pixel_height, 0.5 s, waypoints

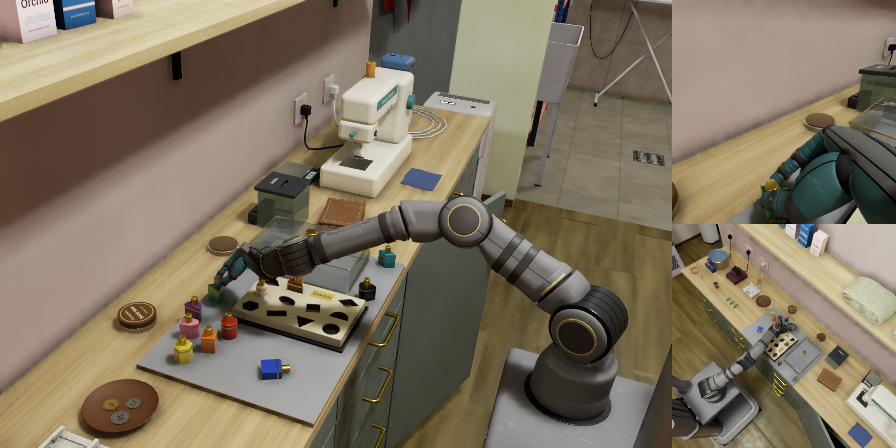R -193 780 1156, -73 67 -11, -14 0 99, 3, tips 13 26 104, 14 47 106, 6 37 58. Base. Camera 845, 3 48 88, 100 -6 0

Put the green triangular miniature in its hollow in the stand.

R245275101500531500497t501509498i501490497m500500497 B500500500
